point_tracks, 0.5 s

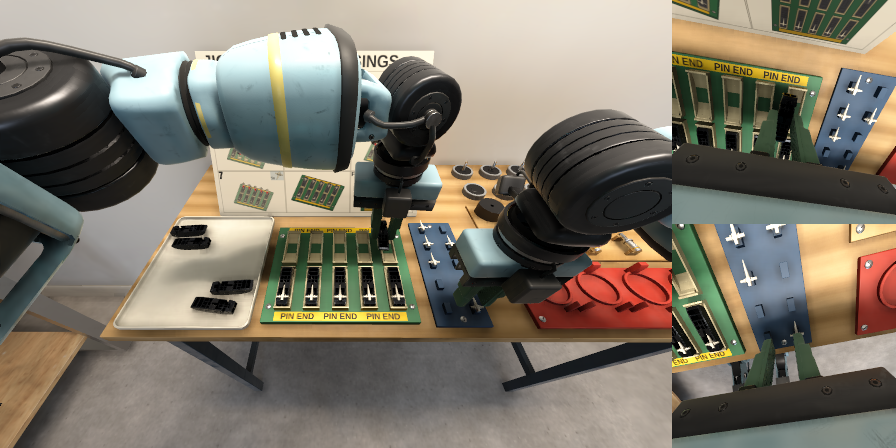R 195 102 328, 0 67 74, 100 -1 1, 25. L 81 12 399, 0 67 74, 100 5 -4, 18. Base. Head 0 48. Camera 355, 0 -67 -74
0: (524.4, 243.4, 0.239)
1: (457.2, 295.5, 0.328)
2: (489.0, 295.2, 0.328)
10: (396.2, 171.3, 0.310)
11: (393.4, 230.6, 0.398)
12: (371.4, 229.4, 0.400)
base: (0.000, 0.000, 0.000)
head: (0.001, 0.830)

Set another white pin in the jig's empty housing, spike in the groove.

0: (539.9, 247.7, 0.241)
1: (468.9, 298.4, 0.329)
2: (500.5, 298.1, 0.329)
10: (406.2, 174.8, 0.313)
11: (400.1, 232.5, 0.401)
12: (381.2, 232.3, 0.402)
head: (0.000, 0.830)
